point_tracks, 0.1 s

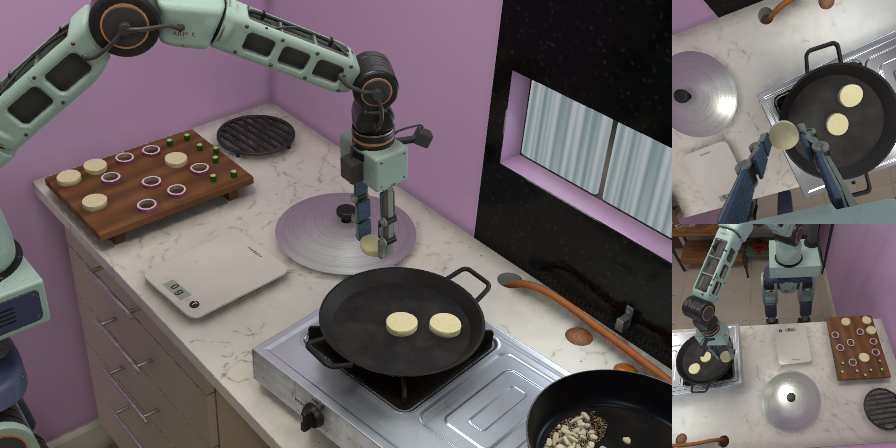R 61 19 1526, 3 79 61, 57 48 -66, 47. Base. Camera 1101, 2 -82 -57
0: (372.7, 172.8, 1.453)
1: (361.0, 224.6, 1.548)
2: (386.2, 245.2, 1.503)
base: (0.000, 0.000, 0.000)

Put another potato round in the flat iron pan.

0: (402.3, 187.0, 1.433)
1: (390.4, 238.5, 1.528)
2: (414.8, 260.2, 1.482)
